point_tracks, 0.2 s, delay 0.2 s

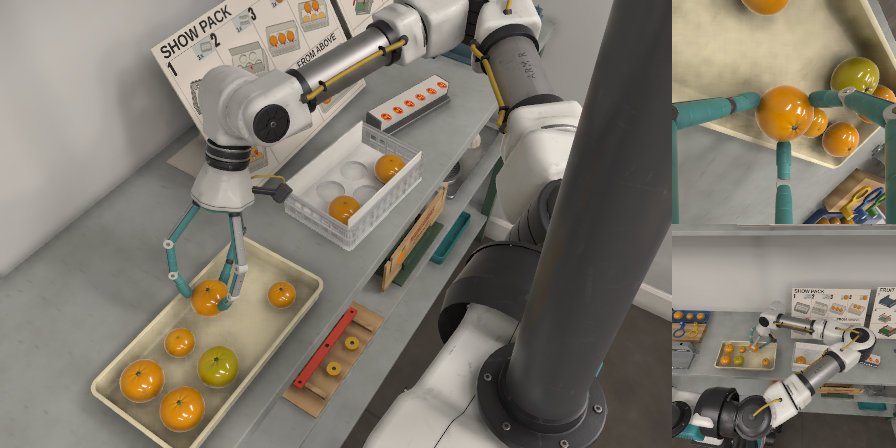R -185 101 874, -19 90 39, -34 32 -89, 51, tips 0 -32 199, 28 16 199, -28 16 199. Base. Camera 1628, 1 -65 -76
0: (219.1, 218.1, 0.826)
1: (222.3, 281.4, 0.905)
2: (197.0, 301.7, 0.842)
3: (0.000, -0.032, 0.199)
4: (0.028, 0.016, 0.199)
5: (-0.028, 0.016, 0.199)
base: (0.000, 0.000, 0.000)

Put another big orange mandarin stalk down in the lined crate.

0: (192.7, 186.3, 0.802)
1: (216.5, 235.0, 0.904)
2: (194.3, 259.4, 0.868)
3: (0.000, -0.021, 0.196)
4: (0.013, 0.007, 0.194)
5: (-0.013, 0.007, 0.194)
